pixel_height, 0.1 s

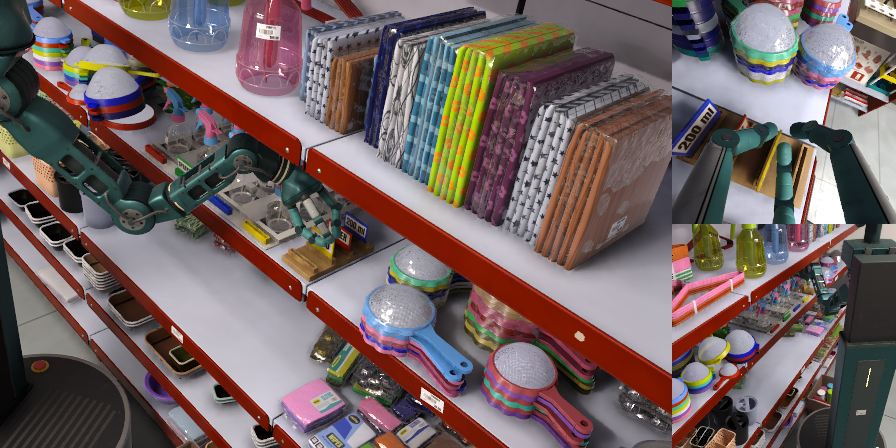R 86 875 1254, 59 68 -44, -72 19 -67, 18, tips 0 -18 152, 15 9 152, -15 9 152. Base. Camera 1315, 6 56 83, 99 -12 0

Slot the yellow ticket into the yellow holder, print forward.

R326239427506499505501t500500500i500500500m500500500 B500500500
